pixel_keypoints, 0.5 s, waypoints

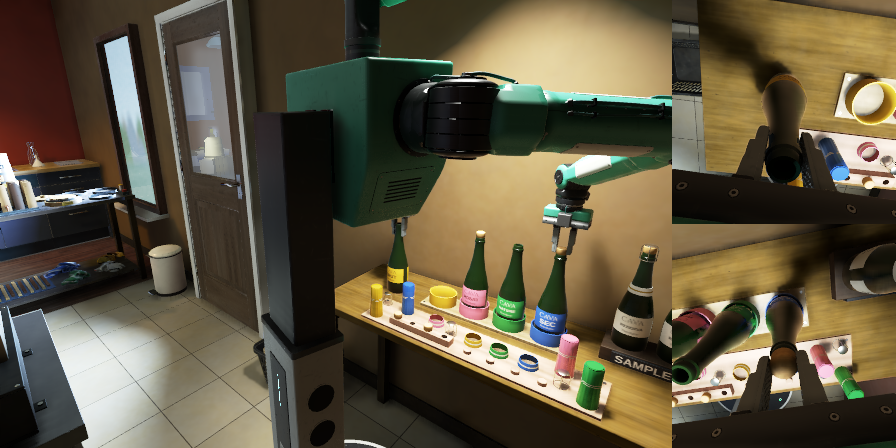R 647 71 1071, 3 95 31, 74 18 -64, 26. L 243 31 1443, 2 95 30, 70 20 -69, 31. Base. Camera 700, -2 -95 -30

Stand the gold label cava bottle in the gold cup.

R730477501719537493727539508 L570445479573494482564490476 B500500500
